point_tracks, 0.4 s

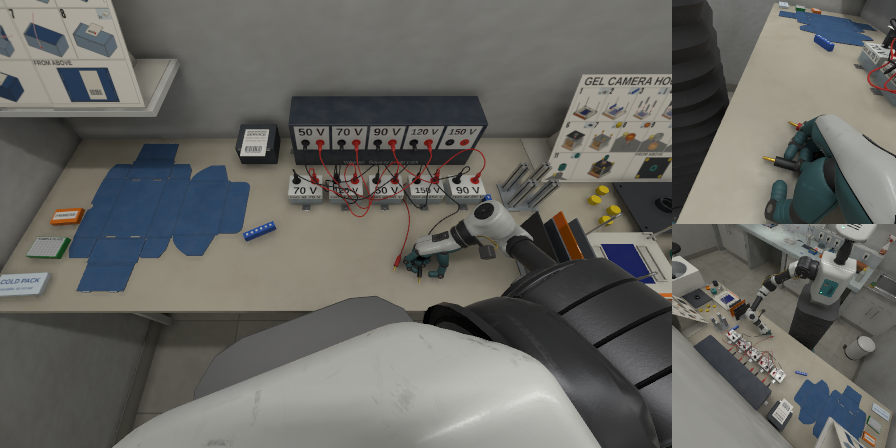R 226 135 747, -13 83 54, -96 -24 13, 16, tips 17 24 106, 17 65 108, 6 43 74, -10 41 66, -22 39 59. Base. Head -20 60. Camera 713, 0 -49 -87
0: (434.2, 237.5, 0.682)
1: (426.6, 275.4, 0.745)
2: (413.1, 271.9, 0.749)
3: (0.017, 0.024, 0.106)
4: (0.017, 0.065, 0.108)
5: (0.006, 0.043, 0.074)
6: (-0.010, 0.041, 0.066)
7: (-0.022, 0.039, 0.059)
base: (0.000, 0.000, 0.000)
head: (-0.350, 1.051)

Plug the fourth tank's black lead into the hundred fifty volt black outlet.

0: (431.8, 237.1, 0.684)
1: (422.6, 274.4, 0.748)
2: (412.9, 271.9, 0.751)
3: (0.017, 0.030, 0.106)
4: (0.019, 0.057, 0.108)
6: (-0.010, 0.040, 0.066)
7: (-0.021, 0.039, 0.060)
